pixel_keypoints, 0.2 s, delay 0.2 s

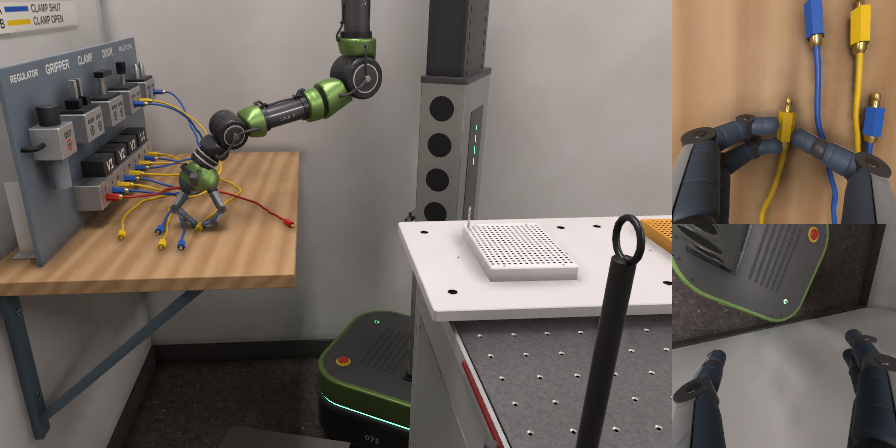R 312 9 1920, -39 84 37, -92 -34 -21, 126, tips 0 -75 146, 12 74 147, -12 74 147. L -312 9 1314, 1 99 12, -100 1 0, 8, tips 0 15 130, 12 -13 130, -12 -7 131. Base. Camera 1346, -1 -93 -37

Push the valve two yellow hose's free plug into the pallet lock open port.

R607457500t500500500i500500500m500500500 L362421497360498497369498497t500495497i500502499m500503498
